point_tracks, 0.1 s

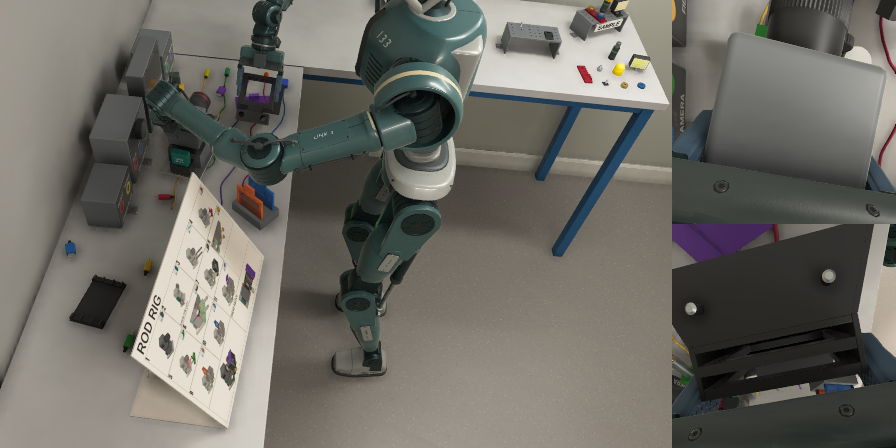R -211 -351 1728, -16 91 38, 98 17 1, 89. L -374 -229 1595, 1 22 98, 97 23 -6, 82. Base. Camera 1226, 10 -63 -77
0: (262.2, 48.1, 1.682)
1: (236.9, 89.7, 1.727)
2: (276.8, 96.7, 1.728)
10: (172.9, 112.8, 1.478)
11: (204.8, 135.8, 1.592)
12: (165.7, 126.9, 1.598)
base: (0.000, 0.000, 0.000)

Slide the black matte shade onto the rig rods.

0: (254.9, 44.5, 1.658)
1: (234.5, 82.7, 1.734)
2: (269.9, 88.5, 1.738)
10: (173.1, 114.6, 1.483)
11: (202.5, 136.9, 1.597)
12: (168.4, 129.2, 1.602)
